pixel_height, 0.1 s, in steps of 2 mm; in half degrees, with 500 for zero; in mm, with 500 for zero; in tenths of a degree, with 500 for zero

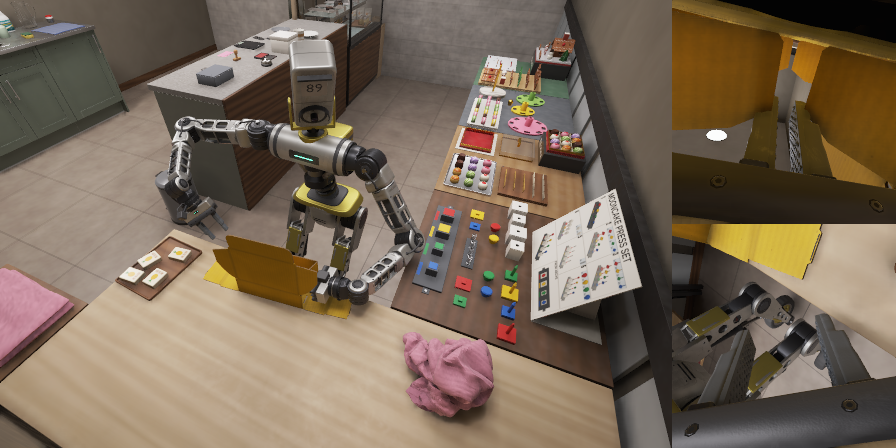R -433 872 874, 54 81 -22, -83 48 -27, 50. L -122 872 665, -91 15 38, -38 -1 -92, 11. Base. Camera 1780, 0 69 72, 100 0 0

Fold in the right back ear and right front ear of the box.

R225235456491461518505 L297278448500502497501 B500500500
